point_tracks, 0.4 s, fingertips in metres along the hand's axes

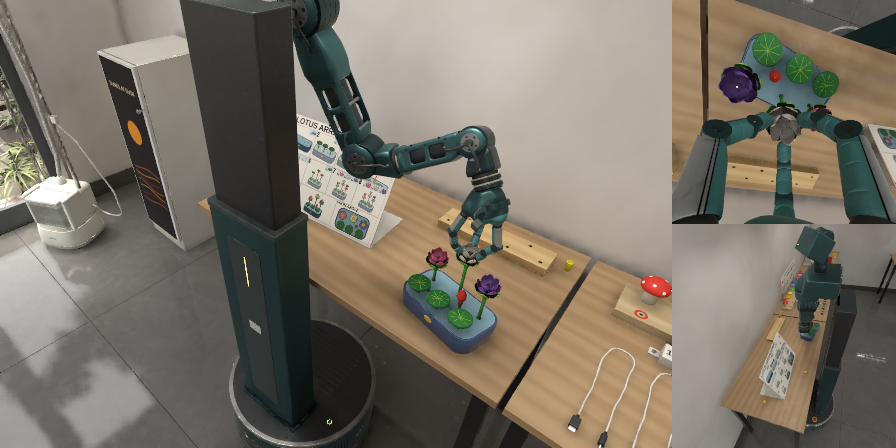R 307 54 986, -8 80 59, -53 -54 65, 36, tips 0 -26 152, 23 13 152, -23 13 152. Base. Camera 845, 1 -80 -61
0: (485.6, 202.9, 0.915)
1: (480.0, 254.0, 0.968)
2: (461.7, 239.8, 1.004)
3 thumb: (0.000, -0.026, 0.152)
4 index: (0.023, 0.013, 0.152)
5 middle: (-0.023, 0.013, 0.152)
base: (0.000, 0.000, 0.000)

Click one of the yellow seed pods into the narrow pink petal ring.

0: (487.0, 189.2, 0.903)
1: (483.2, 242.7, 0.953)
2: (461.5, 227.0, 0.995)
3 thumb: (0.000, -0.030, 0.152)
4 index: (0.027, 0.015, 0.153)
5 middle: (-0.026, 0.015, 0.152)
